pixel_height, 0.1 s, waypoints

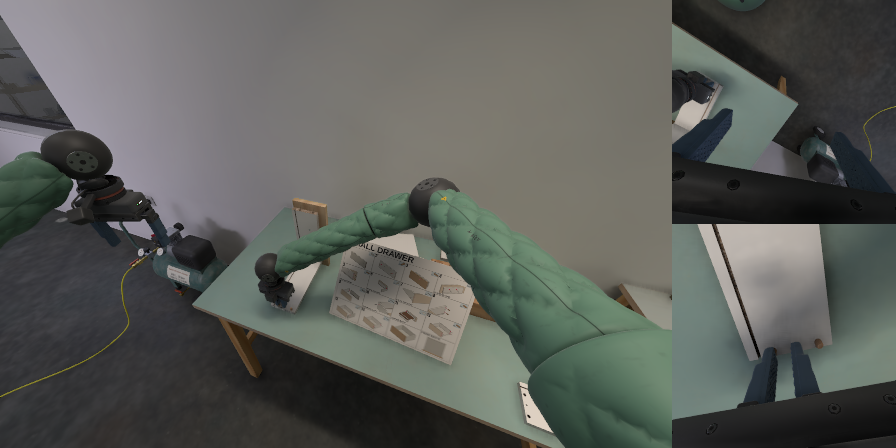R -197 763 496, 2 100 6, 94 0 -35, 17. L -463 379 412, 0 100 0, -100 0 0, 110. Base. Camera 802, 0 62 78, 100 0 0

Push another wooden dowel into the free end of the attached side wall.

R280302039500501499501 L138239423500500500501 B500501500
